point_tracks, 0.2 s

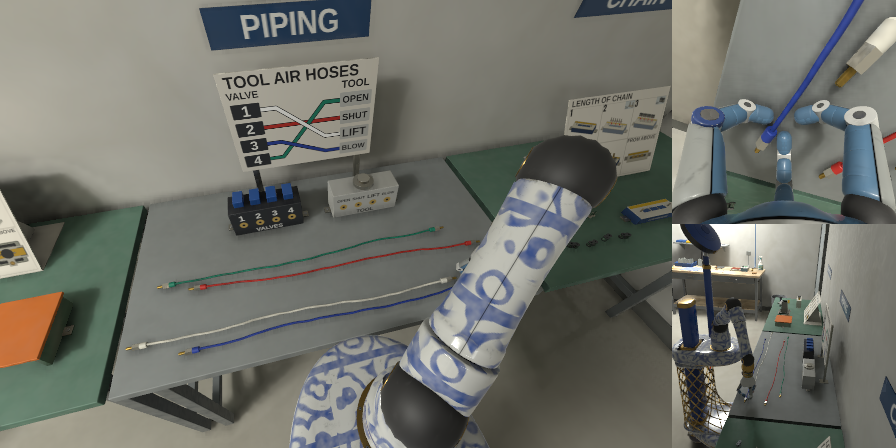R 406 158 855, 6 63 78, -26 -74 62, 27, tips 0 -21 133, 18 11 132, -18 11 133. Base. Camera 1605, 0 -65 -76
0: (491.1, 255.2, 0.762)
1: (481.3, 285.1, 0.841)
2: (472.3, 271.2, 0.870)
3: (0.000, -0.021, 0.133)
4: (0.018, 0.011, 0.132)
5: (-0.018, 0.011, 0.133)
base: (0.000, 0.000, 0.000)

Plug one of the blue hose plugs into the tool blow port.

0: (491.0, 255.2, 0.763)
1: (480.6, 284.1, 0.843)
2: (472.9, 272.2, 0.868)
3: (0.000, -0.016, 0.133)
4: (0.014, 0.008, 0.133)
5: (-0.014, 0.008, 0.133)
